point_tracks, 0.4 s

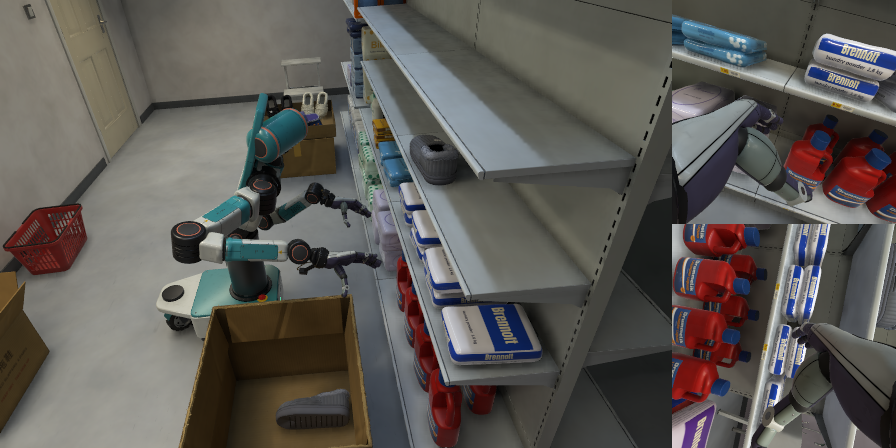R 82 178 1332, 66 74 -15, 68 -50 54, 93, tips 15 -29 110, 21 122 106, 4 124 110, -12 125 107, -30 118 84. L 97 -22 1845, 52 83 -21, -81 41 -41, 93, tips 15 10 122, 21 -103 119, 4 -105 123, -13 -106 119, -28 -102 98. Camera 1559, -6 -83 -56
0: (335.9, 251.7, 1.350)
1: (349.3, 291.4, 1.302)
2: (373.1, 270.5, 1.362)
3: (0.015, -0.029, 0.110)
4: (0.021, 0.122, 0.106)
5: (0.004, 0.124, 0.110)
6: (-0.012, 0.125, 0.107)
7: (-0.030, 0.118, 0.084)
10: (343.0, 195.0, 1.870)
11: (347.2, 223.4, 1.822)
12: (368.2, 212.6, 1.868)
13: (0.015, 0.010, 0.122)
14: (0.021, -0.103, 0.119)
15: (0.004, -0.105, 0.123)
16: (-0.013, -0.106, 0.119)
17: (-0.028, -0.102, 0.098)

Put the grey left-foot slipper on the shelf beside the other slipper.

0: (323.0, 281.2, 1.378)
1: (336.3, 320.5, 1.323)
2: (355.8, 302.6, 1.407)
4: (0.021, 0.123, 0.105)
6: (-0.012, 0.125, 0.106)
7: (-0.029, 0.118, 0.085)
10: (343.1, 195.0, 1.870)
11: (347.3, 223.3, 1.823)
12: (368.3, 212.5, 1.869)
